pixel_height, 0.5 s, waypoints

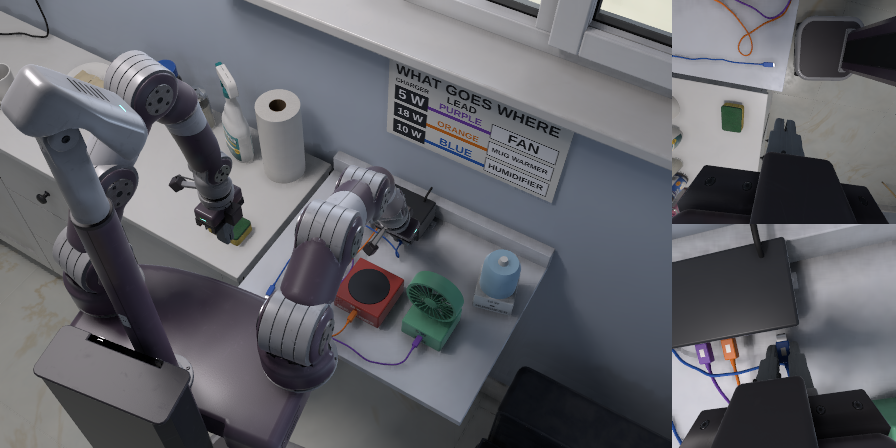R 123 1529 1088, 19 94 28, 84 -1 -54, 16. L -262 1315 948, -1 100 -1, -53 -1 -85, 2. Base. Camera 1575, -2 80 59, 100 2 0

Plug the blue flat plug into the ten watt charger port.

R403236045500500500484 L224234260500500500504 B500500500
